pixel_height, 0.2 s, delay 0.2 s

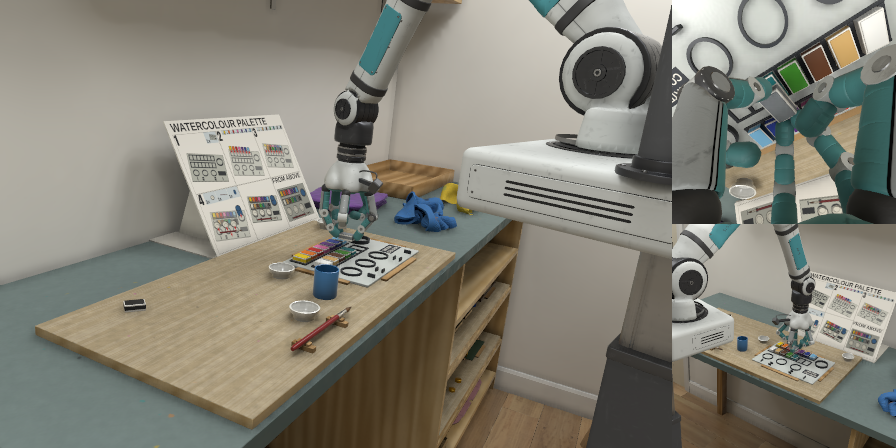R 45 334 1151, -1 100 -1, -91 -1 41, 24, tips 0 -30 147, 26 -8 108, 8 12 147, -8 13 148, -26 -8 109. Base. Camera 406, 2 27 96, 100 -9 0

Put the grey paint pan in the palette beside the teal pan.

R349235053501508499485t500507497i500500500m497494497r503495498l500500500
